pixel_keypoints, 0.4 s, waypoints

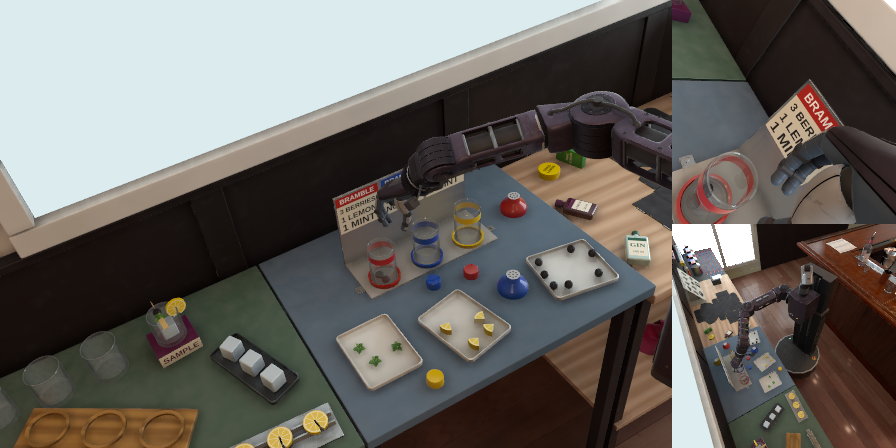R 117 -2 1262, 14 75 65, -78 -31 54, 26, tips 13 20 104, 20 59 106, 6 59 106, -8 34 56, -18 33 50. Base. Camera 966, -14 -75 -64

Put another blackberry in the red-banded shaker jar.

R605408496618486498596477495t500500500i500500500m500500500r500500500l500500500 B500500500
